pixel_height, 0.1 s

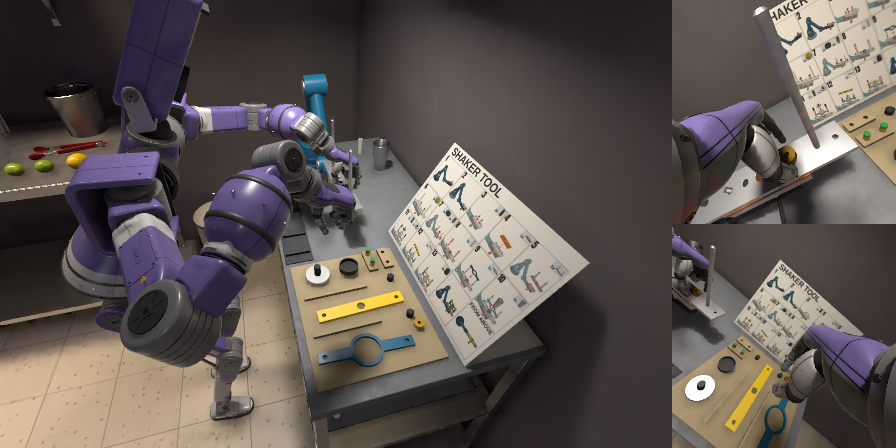R -9 489 555, 0 100 0, 91 0 41, 11, tips 15 29 124, 15 65 125, 6 43 74, -10 40 66. L 31 625 908, 4 99 -15, -97 0 -24, 25, tips 15 -19 125, 15 -75 126, 6 -43 74, -10 -40 66. Base. Camera 796, -1 65 76, 100 1 0

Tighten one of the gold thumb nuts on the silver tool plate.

R333226307500500500501t500500500i500500500m500500500r500500500 L348185171494500498499t500500500i500500500m500499500r500500500 B500500500
